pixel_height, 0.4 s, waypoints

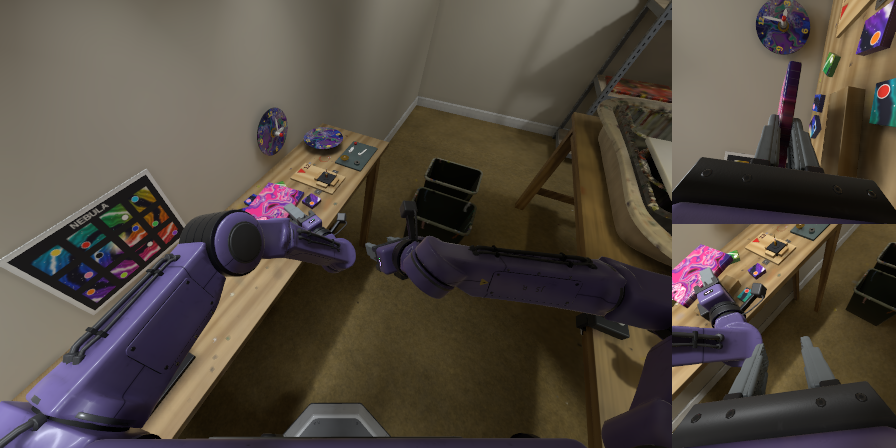R 103 492 345, -23 70 67, 95 0 32, 44. L -134 562 521, -66 0 75, 0 100 0, 16. Base. Head 0 50. Camera 679, 0 77 64, 100 0 0

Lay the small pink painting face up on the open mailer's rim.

R369250182473531495492 L295222122501535501494 B500500500
